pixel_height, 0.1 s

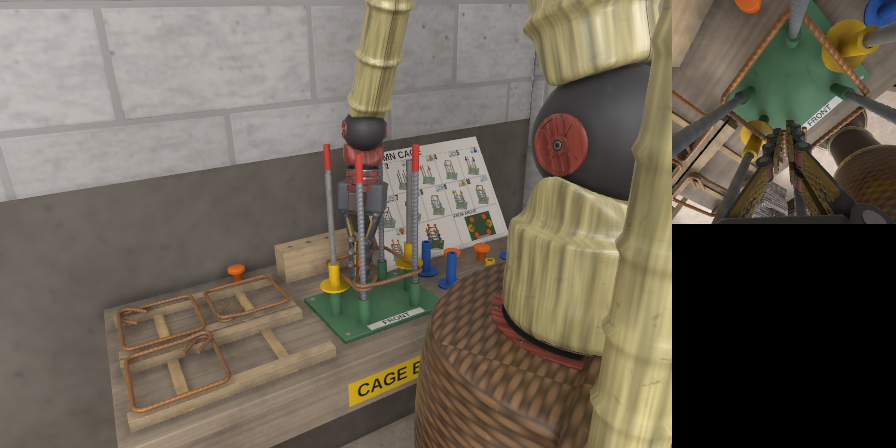R 24 411 834, -8 99 -15, 96 3 -29, 7. Base. Camera 518, -2 35 94, 100 5 0

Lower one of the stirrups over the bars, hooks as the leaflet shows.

R359274096501500500493 B500500500
